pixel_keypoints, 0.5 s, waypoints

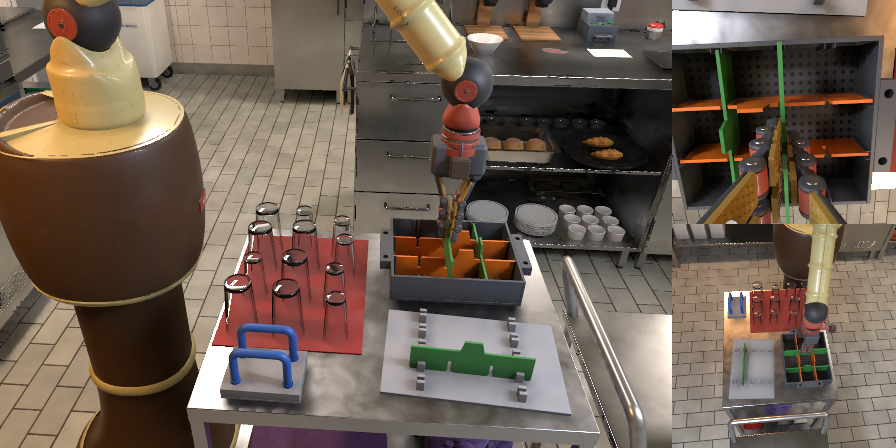R 209 8 1091, 0 84 54, -100 -4 6, 3. Base. Camera 699, 0 -84 -54

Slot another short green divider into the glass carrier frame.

R617441515614525515604524514 B500501500
